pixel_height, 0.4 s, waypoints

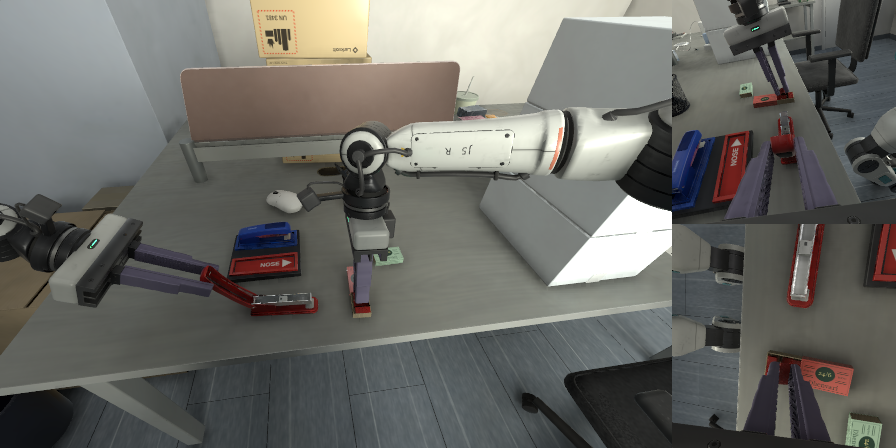R 45 411 282, 1 98 -19, -6 19 98, 12. L -209 353 265, 88 47 7, 7 0 -100, 26. Base. Head -5 41. Camera 450, 0 66 75, 100 0 0

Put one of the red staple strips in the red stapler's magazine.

R319282069504499500497 L207279094500500501498 B500500500
